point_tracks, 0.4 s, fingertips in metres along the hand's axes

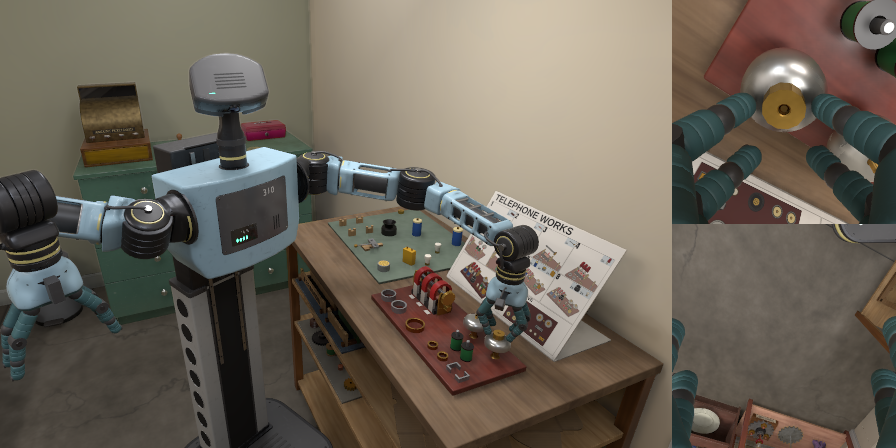R -398 171 659, 1 91 42, 67 -32 67, 112, tips 19 -66 131, 19 66 131, -19 66 131, -19 -66 131. L 381 240 1038, 1 91 41, -85 -21 48, 32, tips 18 24 131, 19 -24 131, -19 -22 131, -19 23 131. Base. Camera 735, -1 -91 -41
0: (39.8, 269.1, 0.609)
1: (11.3, 363.5, 0.615)
2: (108.6, 319.3, 0.703)
3 thumb: (0.019, -0.066, 0.131)
4 index: (0.019, 0.066, 0.131)
5 middle: (-0.019, 0.066, 0.131)
6 ring: (-0.019, -0.066, 0.131)
10: (507.8, 282.8, 0.988)
11: (488.7, 323.7, 1.050)
12: (511.7, 330.9, 1.025)
13 thumb: (0.018, 0.024, 0.131)
14 index: (0.019, -0.024, 0.131)
15 middle: (-0.019, -0.022, 0.131)
16 ring: (-0.019, 0.023, 0.131)
base: (0.000, 0.000, 0.000)

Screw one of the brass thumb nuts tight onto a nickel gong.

0: (39.8, 269.0, 0.609)
1: (11.2, 363.4, 0.615)
2: (108.5, 319.3, 0.703)
10: (500.3, 282.5, 0.990)
11: (483.5, 329.4, 1.032)
12: (502.0, 324.5, 1.048)
15 middle: (-0.019, -0.023, 0.131)
